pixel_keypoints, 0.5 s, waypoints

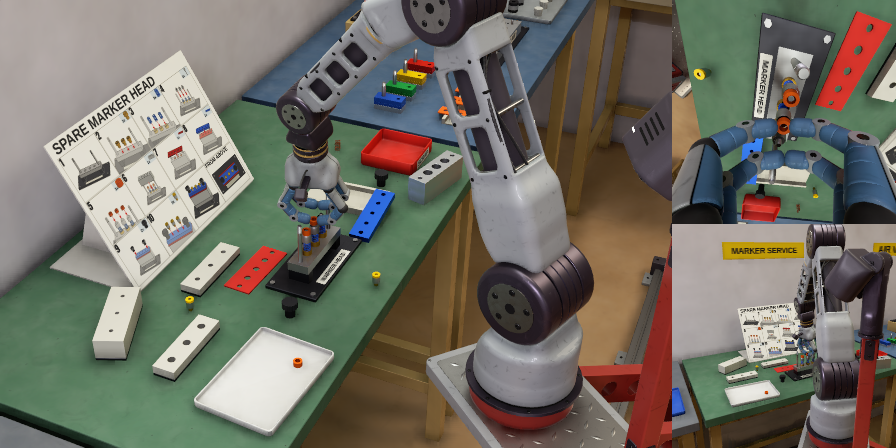R -35 -13 1774, 5 72 70, -98 -10 17, 10, tips 18 -13 131, 18 13 130, -18 8 128, -18 -7 128. Base. Camera 1078, 0 -83 -56

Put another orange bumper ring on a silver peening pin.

R475415502485491502474489501t500503498i500495498m500500500r500500500 B500500500
